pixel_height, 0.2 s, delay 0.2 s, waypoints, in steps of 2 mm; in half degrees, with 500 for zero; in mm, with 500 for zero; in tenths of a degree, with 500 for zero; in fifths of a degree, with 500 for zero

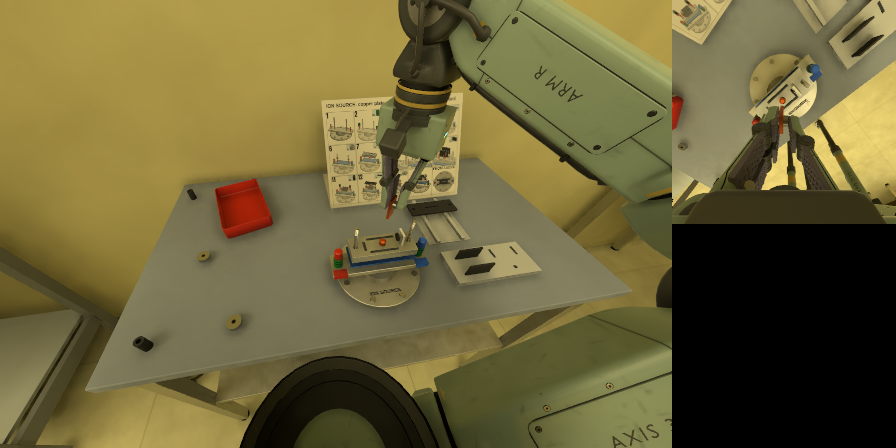R 103 250 312, -1 100 1, 83 1 -55, 11. Base. Head 2 45. Camera 1329, 0 71 70, 100 0 0

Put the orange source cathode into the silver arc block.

R385200534499464500497 B500500500
